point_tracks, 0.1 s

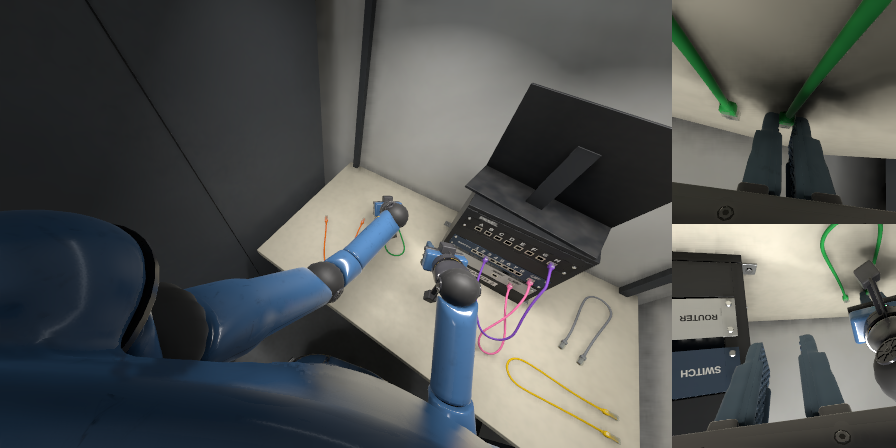R 287 70 685, 19 -25 95, -97 -20 14, 27. L 184 -77 946, 0 -23 97, -100 1 0, 11. Base. Camera 742, 0 -59 -81
0: (444.4, 264.5, 0.571)
1: (442.6, 248.9, 0.682)
2: (425.9, 245.5, 0.689)
10: (387.6, 208.9, 0.829)
11: (377.1, 203.9, 0.946)
12: (384.9, 203.8, 0.946)
base: (0.000, 0.000, 0.000)

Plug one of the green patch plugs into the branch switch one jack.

0: (437.3, 255.4, 0.592)
1: (436.4, 242.4, 0.703)
2: (420.3, 239.1, 0.710)
10: (383.5, 208.4, 0.823)
11: (374.8, 203.1, 0.940)
12: (381.2, 203.2, 0.940)
